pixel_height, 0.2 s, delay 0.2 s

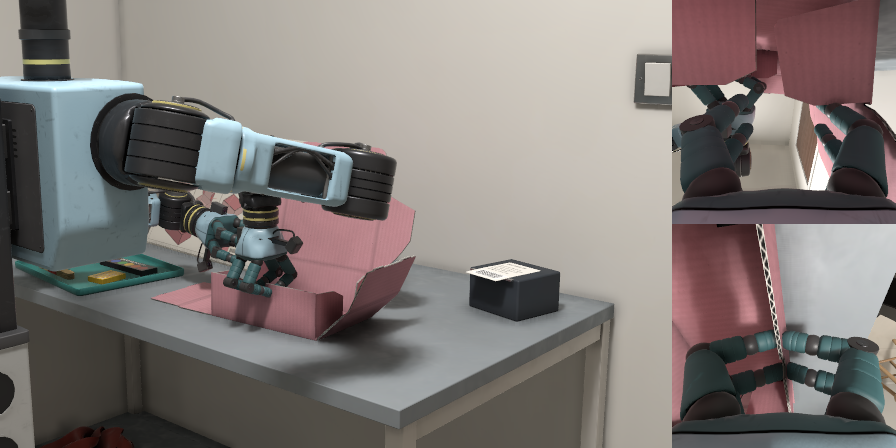R -125 440 1489, 0 100 1, -67 0 -74, 0, tips 19 -9 106, 19 4 103, -19 8 104, -19 -5 103. L -146 379 1628, 77 22 -60, 60 9 80, 68, tips 19 40 131, 19 -45 131, -19 -45 131, -19 45 131. Base. Camera 485, 0 20 98, 100 0 0

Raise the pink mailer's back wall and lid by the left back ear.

R262303041500501500500t500505498i500493494m500488490r500509493 L248258089507504493502t501503501i500500500m500500500r500500500 B500500500
